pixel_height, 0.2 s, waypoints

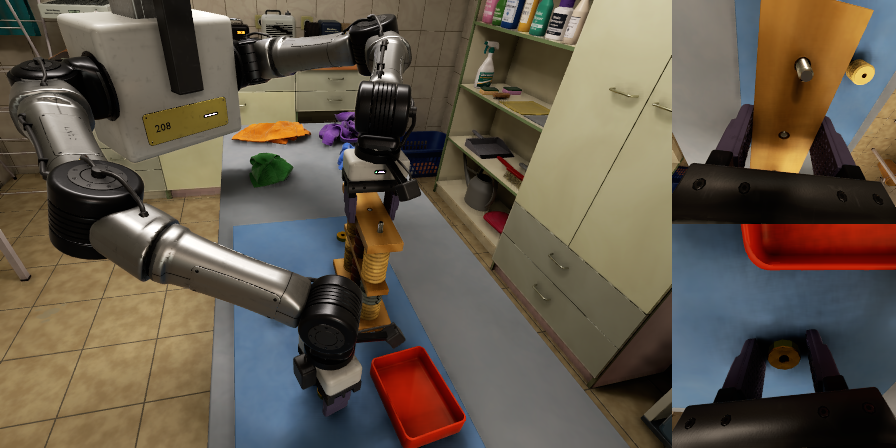R 13 530 307, 0 100 0, 49 0 -87, 44. L 75 339 520, 0 100 -1, -98 0 -18, 58. Camera 553, 3 58 81, 100 -5 0

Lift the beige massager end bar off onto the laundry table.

L369209214500500500460
